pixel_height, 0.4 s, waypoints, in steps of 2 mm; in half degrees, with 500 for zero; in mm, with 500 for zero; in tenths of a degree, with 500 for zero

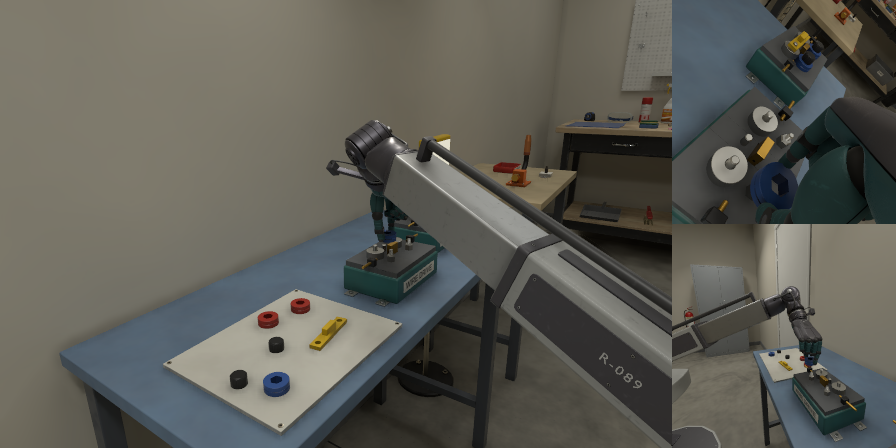R 101 314 918, 0 100 0, 52 0 85, 15, tips 15 22 122, 15 71 123, 7 33 70, -8 29 64, -17 31 57. Base. Camera 1255, -1 31 95, 100 2 0

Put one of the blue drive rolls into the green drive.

R390238460500506500486t501523492i504476494m500500500r500500499l501500501 B500500500
